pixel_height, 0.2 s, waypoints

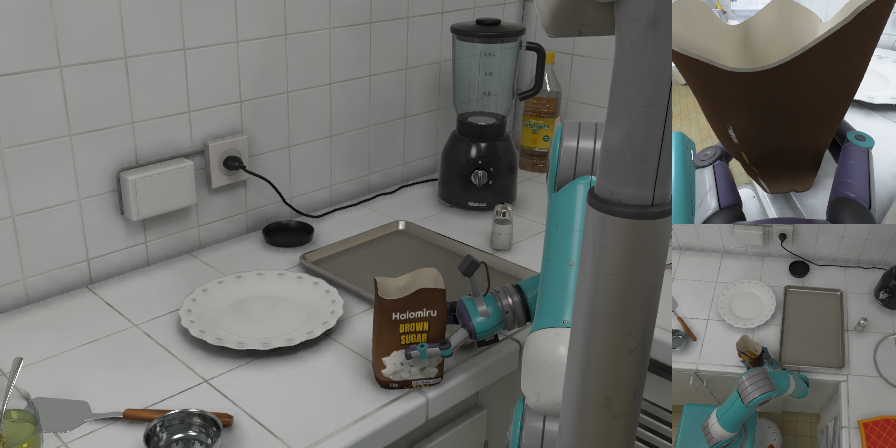R 94 547 909, -96 26 -11, -11 0 99, 55, tips 0 -36 122, 10 33 123, -10 33 123. Camera 608, 0 39 92, 100 1 0

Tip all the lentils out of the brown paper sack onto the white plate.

R408337061500500500484t500536488i500470492m500470492
